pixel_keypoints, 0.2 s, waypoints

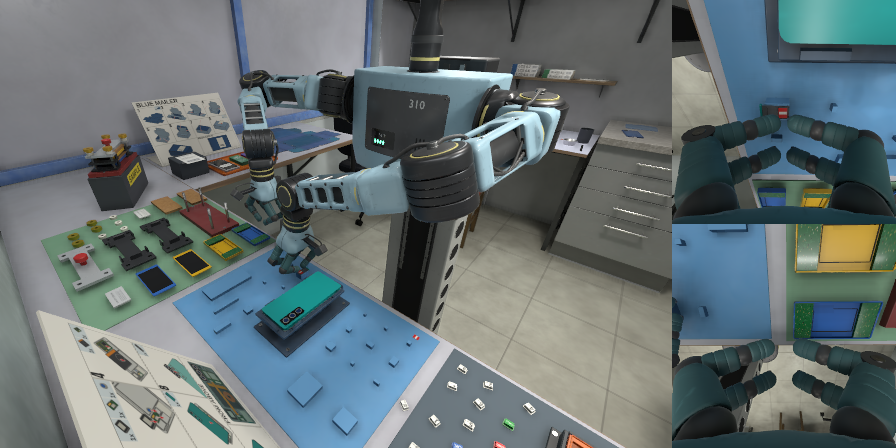R -186 -3 847, 0 86 51, -74 -34 58, 15, tips 19 -16 109, 19 16 109, -19 16 109, -19 -15 109. L -103 108 761, -11 79 60, -67 39 -63, 5, tips 19 11 109, 19 -11 109, -19 -11 109, -19 10 109. Base. Camera 506, 0 -86 -52

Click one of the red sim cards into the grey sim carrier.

R427437500435499503429495498t500499500i500500500m500500500r500500500 L456512527456574517462569511t500495498i500505498m500505498r500495498 B500500500
